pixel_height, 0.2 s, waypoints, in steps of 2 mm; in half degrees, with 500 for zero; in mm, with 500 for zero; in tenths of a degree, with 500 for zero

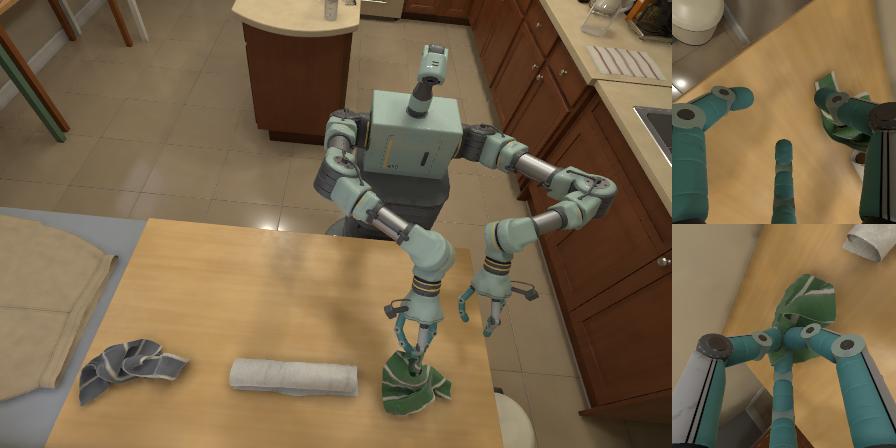R 236 817 234, -5 77 -63, 6 63 77, 2, tips 0 -9 143, 8 3 142, -9 4 143. L 438 873 325, -4 81 -59, -6 -59 -81, 60, tips 0 38 146, 33 -19 147, -33 -19 147. Base. Camera 1848, 6 82 58, 100 -7 0

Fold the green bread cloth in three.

R420340537497500501509t500517489i478488484m524487483 L481321488500500500501t500500500i500500500m499499500 B500500500
